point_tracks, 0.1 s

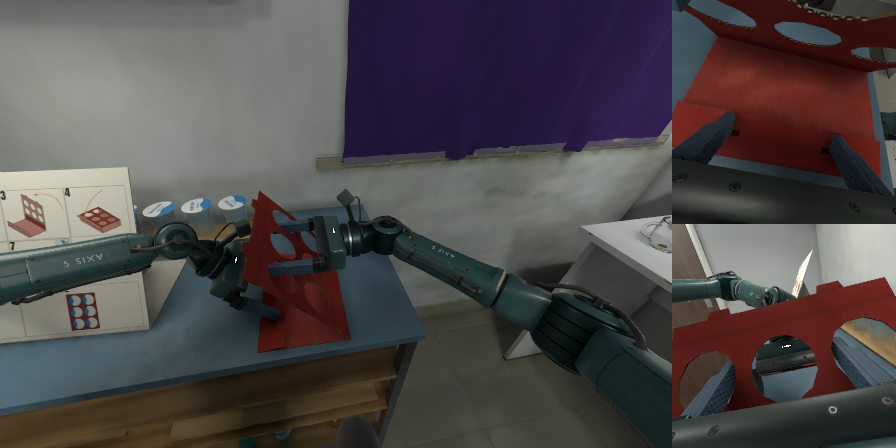R -109 42 475, -99 10 -11, -15 -58 80, 104. L -130 137 538, 69 51 50, 15 59 -80, 110. Base. Camera 1208, 0 -81 -59
0: (339.9, 239.0, 0.488)
1: (274.9, 270.0, 0.425)
2: (277.3, 226.2, 0.524)
10: (221.0, 263.2, 0.478)
11: (271.7, 314.8, 0.487)
12: (274.6, 265.8, 0.590)
base: (0.000, 0.000, 0.000)

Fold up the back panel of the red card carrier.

0: (339.9, 239.4, 0.489)
1: (275.1, 268.2, 0.429)
2: (277.3, 228.1, 0.521)
10: (221.8, 265.6, 0.481)
11: (271.5, 317.5, 0.489)
12: (274.6, 268.4, 0.593)
